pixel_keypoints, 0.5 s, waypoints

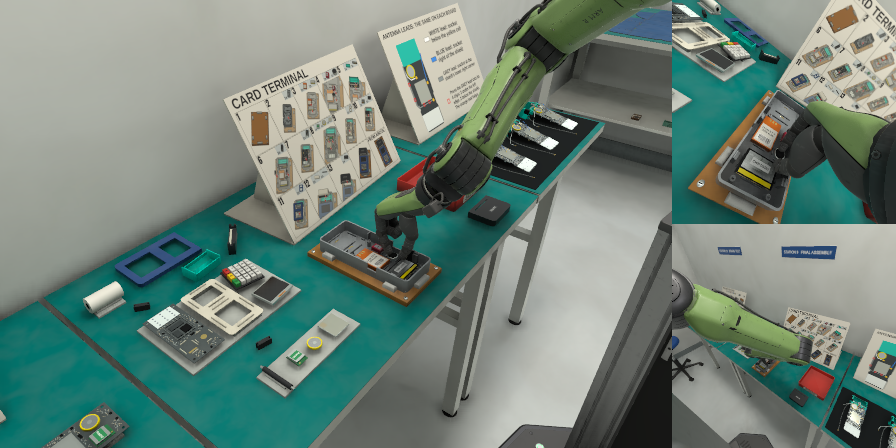R 106 47 962, 2 83 55, -78 -33 53, 6, tips 14 30 124, 16 58 126, 7 44 74, -10 40 66. Base. Camera 1443, 0 -82 -57

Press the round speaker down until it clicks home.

R562455502564543503555537500t501508500i501493499m500500500r500500500 B500500500
